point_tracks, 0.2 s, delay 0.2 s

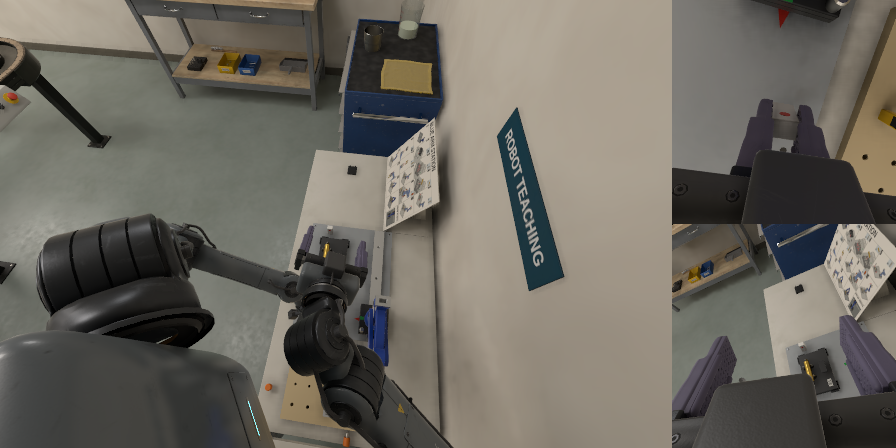R -1 36 525, 12 -58 80, 96 28 7, 94. L -14 317 909, 26 48 84, -7 87 -48, 21. Base. Head 61 61. Camera 1783, 0 -48 -88
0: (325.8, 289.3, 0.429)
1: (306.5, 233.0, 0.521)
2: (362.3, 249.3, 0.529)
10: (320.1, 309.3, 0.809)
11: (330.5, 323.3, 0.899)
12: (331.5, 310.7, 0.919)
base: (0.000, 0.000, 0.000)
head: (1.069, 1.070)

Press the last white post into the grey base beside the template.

0: (325.7, 289.6, 0.429)
1: (306.4, 233.2, 0.521)
2: (362.2, 249.5, 0.529)
10: (319.6, 303.5, 0.795)
11: (329.8, 312.8, 0.895)
12: (328.6, 306.8, 0.905)
head: (1.067, 1.070)
